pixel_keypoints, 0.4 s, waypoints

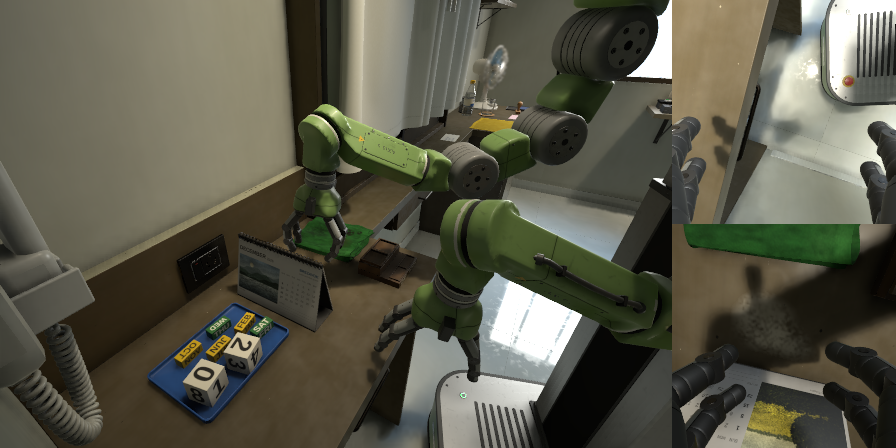R -49 51 719, -11 87 48, 95 24 -21, 68, tips 18 -43 147, 18 41 147, -18 40 146, -18 -41 147. L 147 205 535, -7 77 64, 95 24 -18, 126, tips 18 74 147, 18 -74 147, -18 -74 147, -18 74 147. Camera 505, 0 -86 -51

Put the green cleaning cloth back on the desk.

R492442542463499545502503597t500501500i500502500m500502500r500498500 L610619500634707500545665500
